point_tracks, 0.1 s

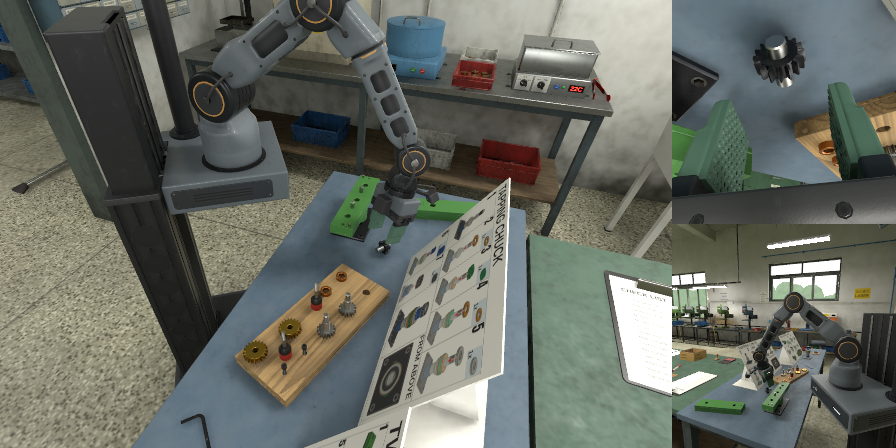R 114 16 896, -24 84 49, 55 53 -65, 54. Base. Camera 645, 1 -78 -63
0: (400.3, 184.0, 0.838)
1: (374.0, 221.4, 0.920)
2: (394.1, 238.7, 0.872)
base: (0.000, 0.000, 0.000)

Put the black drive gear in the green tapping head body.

0: (401.4, 192.2, 0.855)
1: (375.6, 228.0, 0.938)
2: (395.3, 245.4, 0.890)
